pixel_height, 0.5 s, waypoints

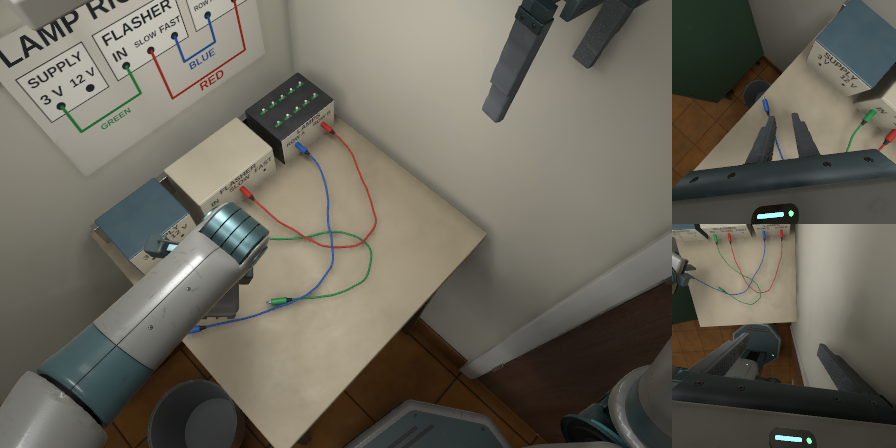R 227 373 361, 0 100 0, 83 0 56, 128. L -207 741 232, -34 94 2, -9 -6 99, 30. Base. Camera 813, 1 90 44, 100 -1 0

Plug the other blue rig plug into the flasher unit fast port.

R543078440500500500501 L196316069493487500500 B500500500
